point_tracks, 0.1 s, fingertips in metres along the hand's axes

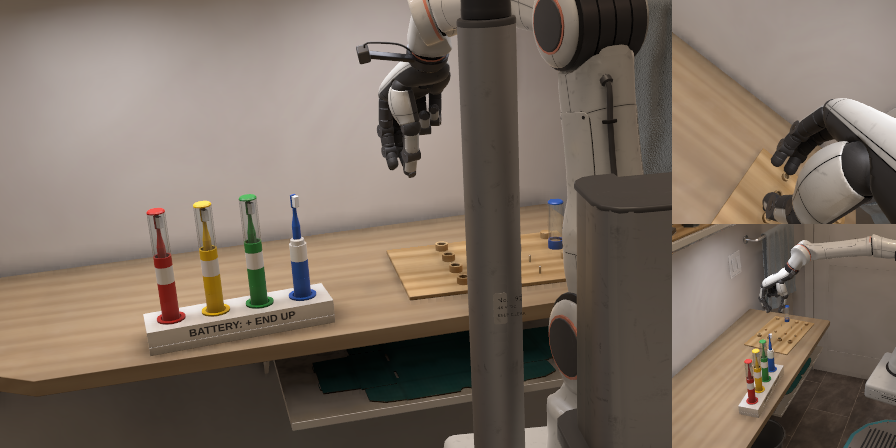R 115 -106 1599, 7 95 31, -23 -28 93, 35, tips 22 38 176, 34 94 178, 9 95 178, -14 57 94, -30 56 84. Camera 639, -8 -95 -31
0: (399.8, 89.2, 1.562)
1: (408.6, 163.8, 1.573)
2: (398.6, 156.4, 1.624)
3 thumb: (0.022, 0.038, 0.176)
4 index: (0.034, 0.094, 0.178)
5 middle: (0.009, 0.095, 0.178)
6 ring: (-0.014, 0.057, 0.094)
7 little: (-0.030, 0.056, 0.084)

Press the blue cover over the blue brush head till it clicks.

0: (426.3, 90.9, 1.582)
1: (434.9, 164.4, 1.593)
2: (425.5, 156.9, 1.645)
7 little: (-0.029, 0.056, 0.084)
